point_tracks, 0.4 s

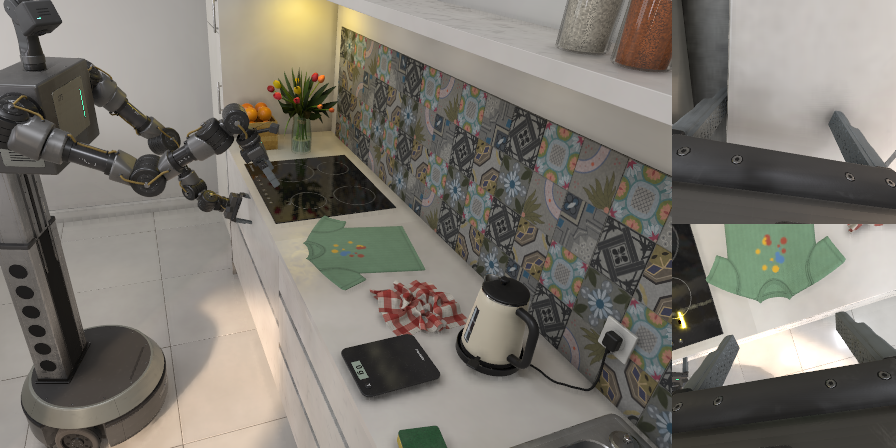R -197 -153 1531, 43 71 56, 26 50 -83, 110. L -370 -61 2231, 86 18 47, -37 85 36, 110. Base. Camera 1323, 6 -87 -50
0: (250.8, 142.2, 1.464)
1: (268.1, 164.9, 1.585)
2: (274.5, 182.5, 1.478)
10: (226.6, 204.2, 2.174)
11: (248.0, 221.8, 2.254)
12: (257.1, 196.8, 2.207)
base: (0.000, 0.000, 0.000)

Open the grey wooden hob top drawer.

0: (250.9, 142.3, 1.465)
1: (268.2, 165.0, 1.586)
2: (274.6, 182.6, 1.478)
10: (223.3, 204.5, 2.170)
11: (244.1, 222.8, 2.250)
12: (254.0, 197.9, 2.206)
